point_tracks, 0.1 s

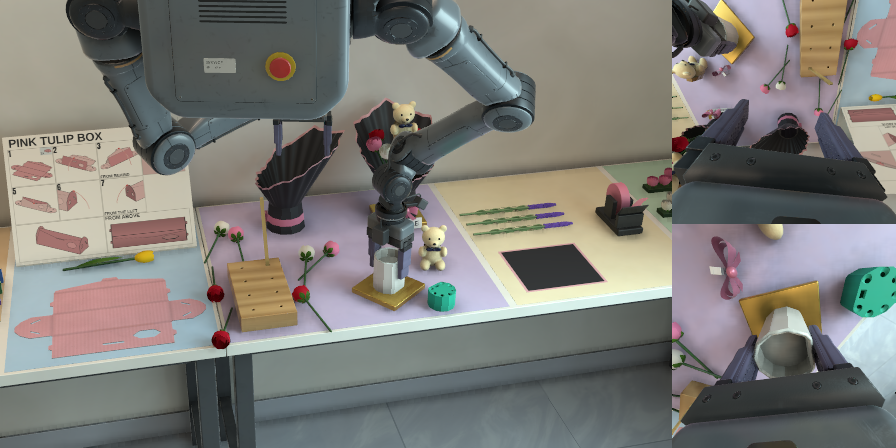R 118 94 2169, -1 87 50, 76 33 -56, 68. L -72 -164 2119, -1 87 50, -100 -2 1, 94. Base. Camera 1227, 1 -87 -50
0: (389.8, 218.3, 2.109)
1: (372.6, 258.2, 2.193)
2: (403.8, 272.1, 2.144)
10: (301.6, 96.1, 2.059)
11: (275.9, 147.0, 2.120)
12: (328.2, 147.9, 2.118)
base: (0.000, 0.000, 0.000)

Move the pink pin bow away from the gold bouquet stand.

0: (389.1, 213.8, 2.103)
1: (378.4, 257.0, 2.177)
2: (396.2, 264.8, 2.149)
10: (301.6, 95.9, 2.059)
11: (276.0, 146.8, 2.120)
12: (328.3, 147.7, 2.119)
